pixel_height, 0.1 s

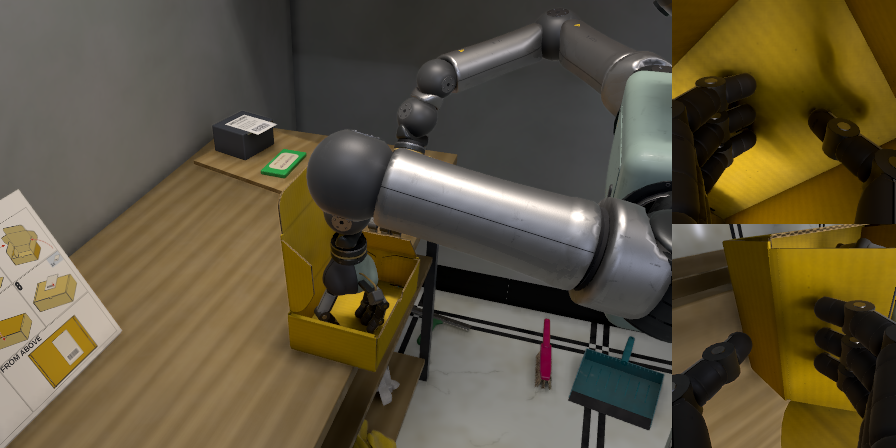R 89 697 1055, -25 78 -58, -30 -63 -72, 45, tips 0 -33 145, 23 29 146, 0 30 146, -23 30 146. L 12 779 901, 1 100 1, -91 2 -42, 37, tips 0 27 144, 23 -28 146, 0 -28 146, -23 -28 146. Base. Camera 799, -1 54 84, 100 2 0

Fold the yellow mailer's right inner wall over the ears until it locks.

R385240096515499494502t500501500i500503501m500501500r500500500 L350327009499501499507t500504502i500498501m500498501r500498501 B500500500
